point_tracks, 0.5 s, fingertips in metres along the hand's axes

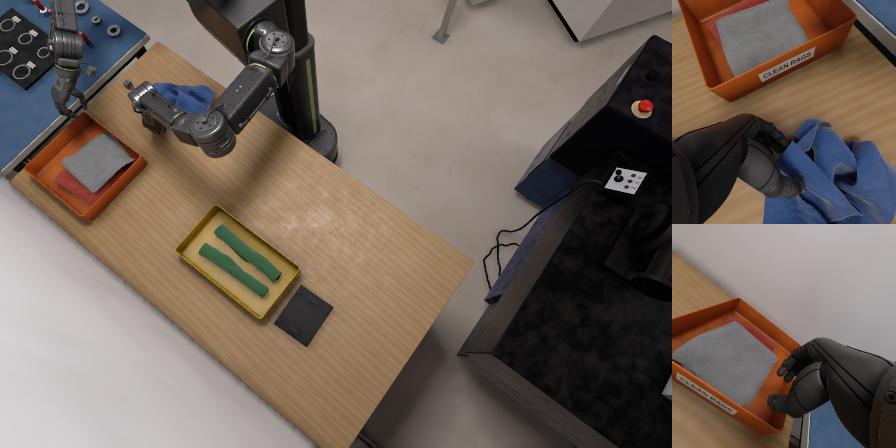R -790 -349 1287, 2 40 92, -62 72 -30, 24, tips 12 21 104, 17 58 105, 3 58 105, -11 58 102, -23 60 91. L -584 -358 1384, 8 -40 91, 48 -79 -39, 45, tips 13 -11 105, 18 -68 105, 3 -68 105, -11 -69 102, -23 -70 92. Base. Camera 2095, 0 -28 -96
0: (53.4, 81.9, 1.177)
1: (84.0, 105.1, 1.294)
2: (72.4, 114.3, 1.281)
3 thumb: (0.012, 0.021, 0.104)
4 index: (0.017, 0.058, 0.105)
5 middle: (0.003, 0.058, 0.105)
6 ring: (-0.011, 0.058, 0.102)
7 little: (-0.023, 0.060, 0.091)
10: (140.0, 121.0, 1.274)
11: (161.5, 105.9, 1.372)
12: (155.4, 123.3, 1.397)
13 thumb: (0.013, -0.011, 0.105)
14 index: (0.018, -0.068, 0.105)
15 middle: (0.003, -0.068, 0.105)
16 ring: (-0.011, -0.069, 0.102)
17 little: (-0.023, -0.070, 0.092)
base: (0.000, 0.000, 0.000)

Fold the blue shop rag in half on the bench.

0: (53.4, 82.0, 1.177)
1: (84.1, 105.1, 1.294)
2: (72.4, 114.4, 1.280)
4 index: (0.017, 0.059, 0.105)
5 middle: (0.004, 0.058, 0.105)
6 ring: (-0.010, 0.058, 0.102)
10: (140.5, 119.8, 1.274)
11: (161.7, 105.6, 1.373)
12: (156.2, 121.2, 1.395)
13 thumb: (0.013, -0.017, 0.105)
14 index: (0.018, -0.063, 0.105)
15 middle: (0.003, -0.063, 0.105)
16 ring: (-0.011, -0.064, 0.102)
17 little: (-0.023, -0.066, 0.092)
